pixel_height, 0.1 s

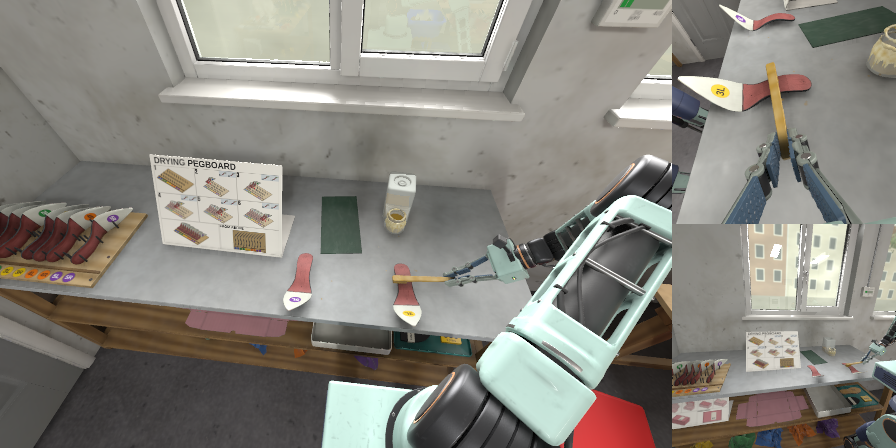R 343 716 413, -72 69 6, 1 -8 100, 13. Base. Head 6 49. Camera 761, 0 75 66, 100 0 0

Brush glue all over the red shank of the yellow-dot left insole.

R450278043500500500496 B500500500 E499500
